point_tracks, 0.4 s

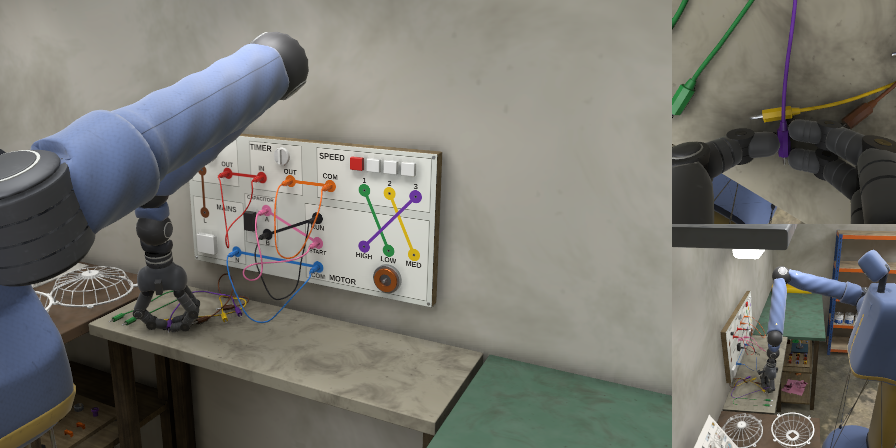R -392 245 1600, 2 90 44, 100 -4 4, 7, tips 0 -16 157, 15 13 160, -15 15 158. Base. Camera 1526, -1 -96 -29
0: (162.2, 283.3, 1.547)
1: (163.2, 327.1, 1.599)
2: (174.8, 326.6, 1.600)
3: (0.000, -0.016, 0.157)
4: (0.015, 0.013, 0.160)
5: (-0.015, 0.015, 0.158)
base: (0.000, 0.000, 0.000)

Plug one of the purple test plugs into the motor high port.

0: (166.5, 278.2, 1.536)
1: (167.2, 324.9, 1.578)
2: (175.9, 324.5, 1.579)
3: (0.000, -0.010, 0.155)
4: (0.015, 0.009, 0.158)
5: (-0.015, 0.011, 0.157)
